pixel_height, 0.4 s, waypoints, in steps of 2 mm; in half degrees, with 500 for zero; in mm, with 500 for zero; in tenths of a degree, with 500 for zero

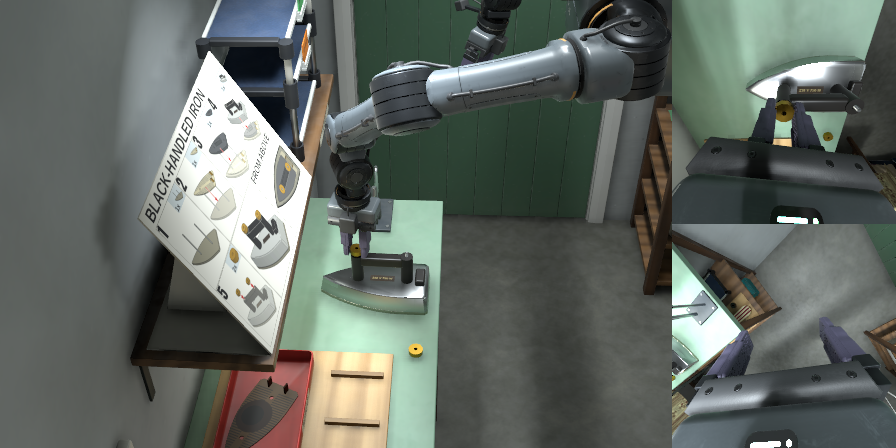R 247 1157 1823, -27 96 3, 55 13 83, 94. L -34 1249 1347, 0 100 0, 95 0 -31, 25. Base. Camera 2178, -4 66 75, 100 6 0

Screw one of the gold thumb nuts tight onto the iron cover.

R472072511 L356247464500548500511 B500500500
